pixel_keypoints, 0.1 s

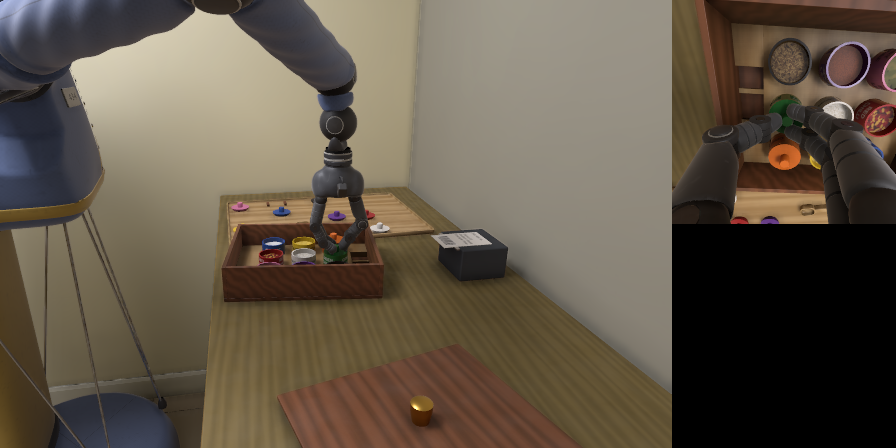R 4 41 1067, 0 94 34, -100 1 -5, 4, tips 0 -14 175, 15 12 177, -15 12 177. Base. Camera 475, 1 -94 -34

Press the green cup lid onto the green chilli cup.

R501450501507527501493527501t500497500i500503500m500504500 B500500500
